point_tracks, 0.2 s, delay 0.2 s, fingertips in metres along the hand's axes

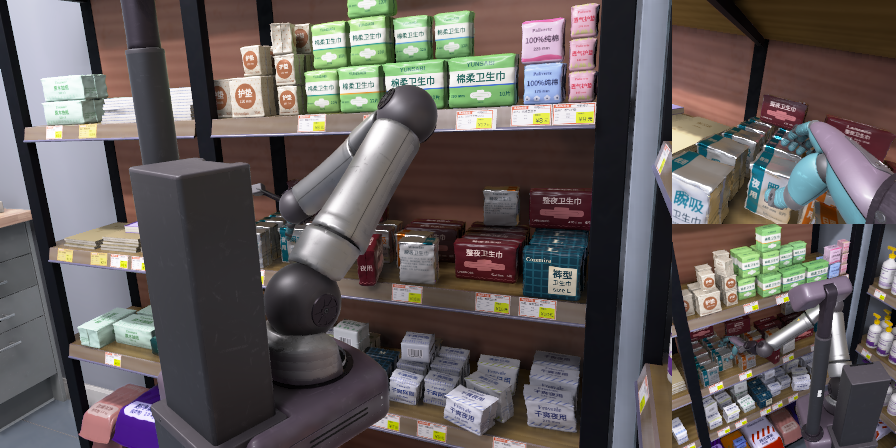R -103 1 1379, -23 60 77, 35 -69 64, 67, tips 15 6 125, 21 87 125, 4 88 125, -12 88 122, -27 88 109. Base. Camera 1330, -7 -97 -25
0: (303.2, 193.4, 1.287)
1: (287.6, 235.4, 1.351)
2: (301.3, 212.0, 1.407)
3 thumb: (0.015, 0.006, 0.125)
4 index: (0.021, 0.087, 0.125)
5 middle: (0.004, 0.088, 0.125)
6 ring: (-0.012, 0.088, 0.122)
7 little: (-0.027, 0.088, 0.109)
base: (0.000, 0.000, 0.000)

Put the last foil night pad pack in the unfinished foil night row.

0: (294.1, 192.2, 1.237)
1: (288.2, 238.2, 1.304)
2: (306.8, 214.1, 1.354)
3 thumb: (0.015, 0.005, 0.125)
4 index: (0.021, 0.088, 0.125)
5 middle: (0.004, 0.089, 0.125)
7 little: (-0.027, 0.090, 0.110)
